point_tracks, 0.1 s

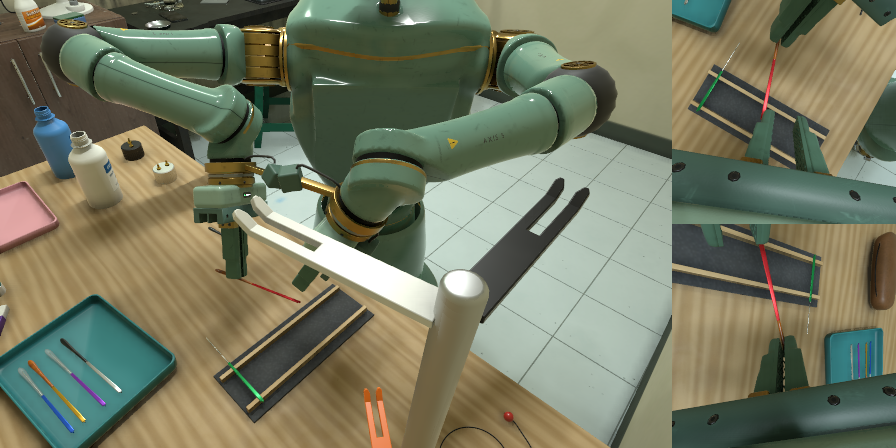R -142 65 612, 2 99 14, -37 14 -92, 4. L -38 68 580, -44 60 67, 44 -50 75, 22. Camera 534, 0 -76 -65
0: (230.9, 184.0, 0.596)
1: (240.3, 266.1, 0.623)
2: (230.5, 270.1, 0.601)
10: (348.2, 219.6, 0.500)
11: (314.5, 264.2, 0.595)
12: (299.3, 282.7, 0.564)

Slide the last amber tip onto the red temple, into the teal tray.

0: (214.7, 186.7, 0.587)
1: (226.1, 269.1, 0.617)
2: (217.2, 272.9, 0.599)
10: (343.0, 224.2, 0.510)
11: (314.0, 261.8, 0.612)
12: (299.4, 281.8, 0.583)
